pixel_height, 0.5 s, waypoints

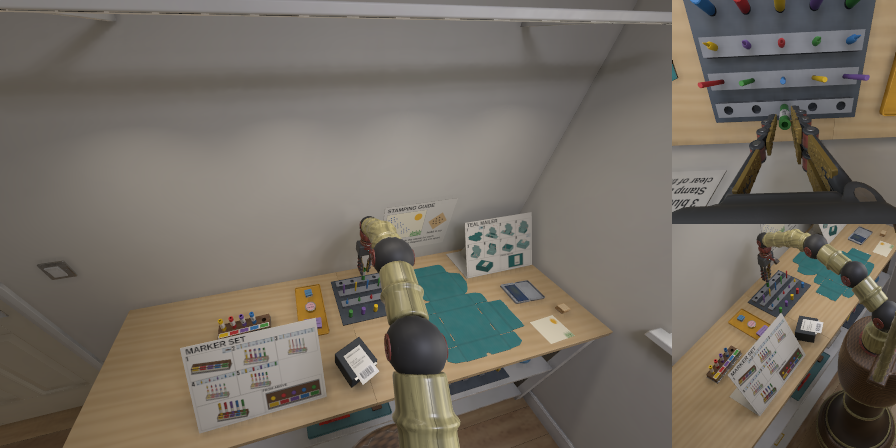R 143 916 834, 0 100 0, -97 0 -24, 23. Base. Camera 1016, 0 60 80, 100 0 0

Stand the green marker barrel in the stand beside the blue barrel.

R363268100500500500477
